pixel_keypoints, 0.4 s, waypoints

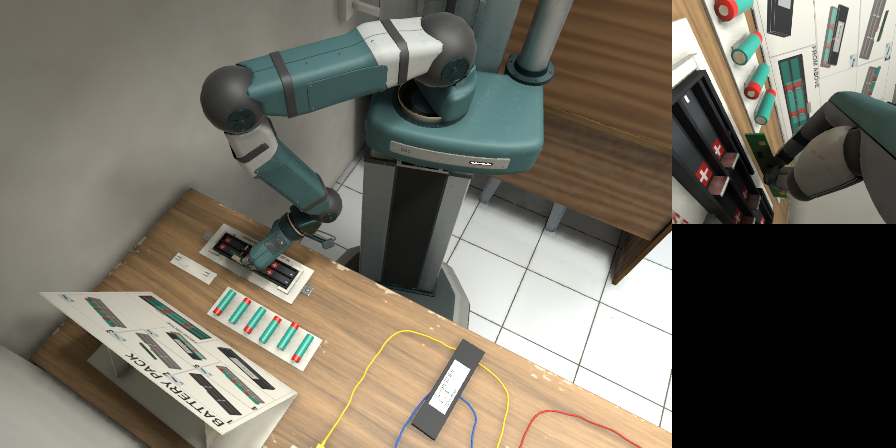R -200 84 1129, -59 23 78, -56 58 -59, 0, tips 15 40 124, 17 52 125, 6 44 63. Base. Camera 1832, -2 -55 -83

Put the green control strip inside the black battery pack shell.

R438543509417552509411560509t501510497i501490496m500500500 B500500500
